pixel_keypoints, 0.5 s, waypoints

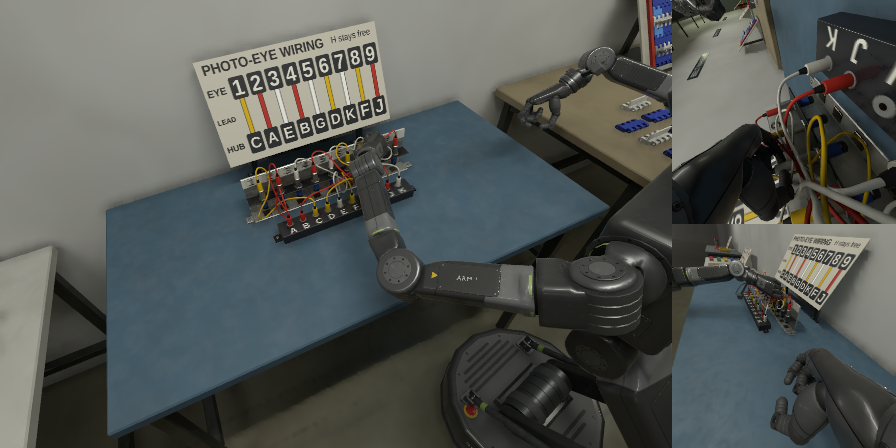R 584 -277 1046, -10 93 36, -95 -20 25, 9, tips 17 30 106, 18 64 107, 6 44 74, -10 40 66, -21 39 60. L 82 -236 1098, -45 -30 84, -84 47 -28, 1, tips 17 -35 106, 19 -57 108, 7 -45 62, -10 -44 56, -22 -42 50. Base. Camera 785, -6 -67 -74

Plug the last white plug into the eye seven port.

R708294499701360499690358500t500500500i500499500m500500500r500499499l500500500 L546397506523389507526387504t504481488i504520487m500500500r500500500l500500500 B501501500
